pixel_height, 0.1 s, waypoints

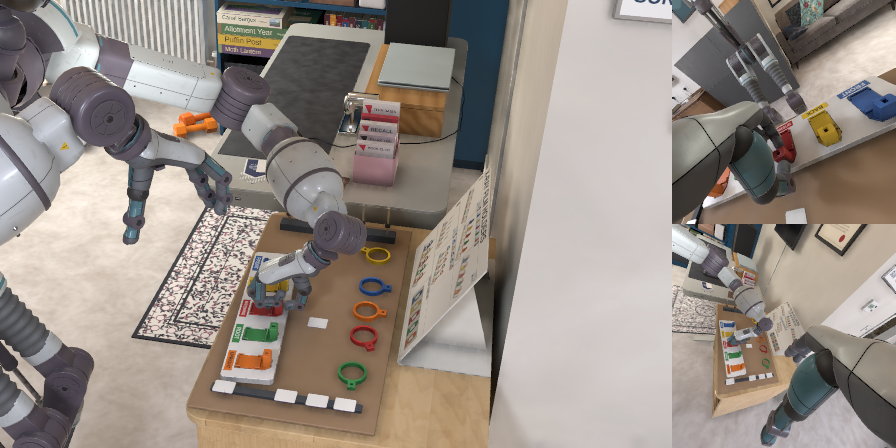R -216 706 1081, 0 100 0, 75 0 67, 119, tips 21 -14 152, 30 130 154, 6 130 155. L -85 1198 1475, -5 100 -2, 100 5 1, 11, tips 25 -36 134, 26 -81 135, 9 -54 92. Camera 1230, 2 55 84, 100 -3 0

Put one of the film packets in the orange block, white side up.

R173215524500501500500t500500500i500500500m500500500 L281298063500486500501t500501500i500500500m500500499
